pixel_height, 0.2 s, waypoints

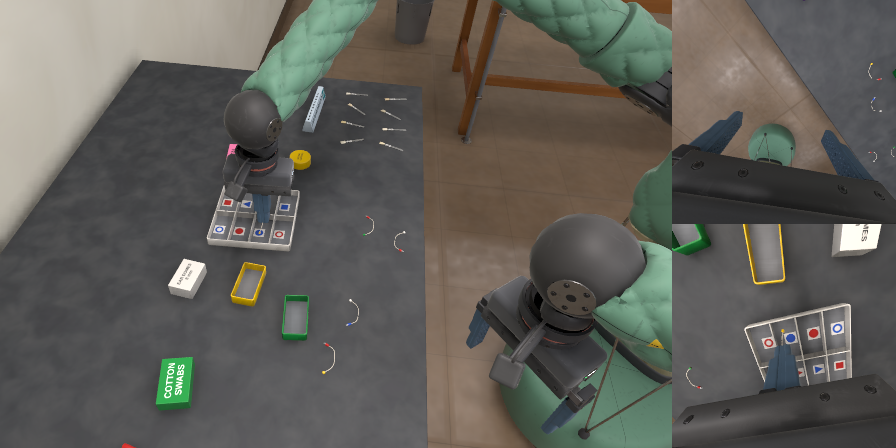R -104 667 639, 1 100 0, -100 1 7, 0. L 226 536 266, 0 100 0, -53 0 85, 110. Camera 721, 3 73 68, 100 -4 0

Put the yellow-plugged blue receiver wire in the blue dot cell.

R260214054500500501500 L512376186500500500500
